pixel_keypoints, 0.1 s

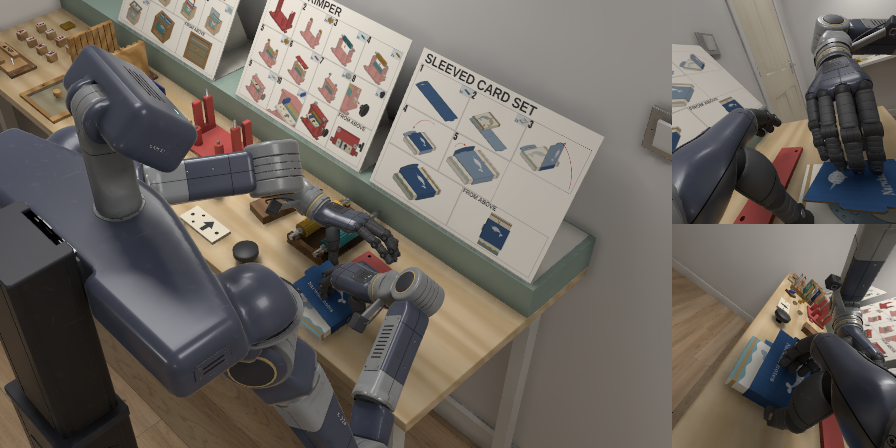R 6 155 1613, -21 55 81, -66 -69 29, 56, tips 15 12 124, 21 82 125, 4 82 126, -13 83 122, -28 84 109. L 51 81 1668, 35 93 13, -81 23 55, 96, tips 15 18 120, 21 -112 121, 4 -112 122, -13 -113 119, -29 -110 98. Base. Camera 2067, -1 -74 -67

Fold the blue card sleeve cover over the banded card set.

R513571508516644504490607506t500500500i500500500m500499500r500500500l500500500 L503476501501571501550552500t498500500i500500500m500500500r500500500l500501501 B500500500
